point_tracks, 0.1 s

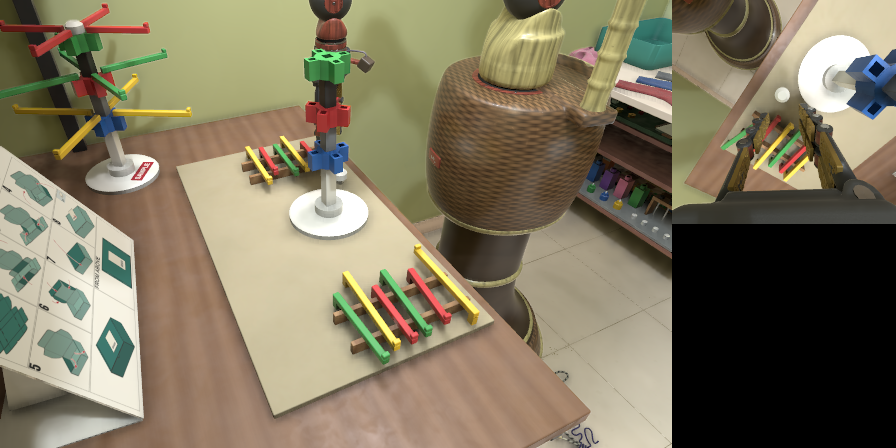R -10 -212 1047, 0 79 62, -42 56 -71, 49. Base. Camera 634, 0 -78 -62
0: (330.2, 78.4, 0.973)
1: (336.9, 124.0, 1.071)
2: (324.1, 136.5, 1.022)
base: (0.000, 0.000, 0.000)

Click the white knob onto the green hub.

0: (337.2, 97.8, 0.995)
1: (342.2, 140.6, 1.094)
2: (331.0, 153.8, 1.044)
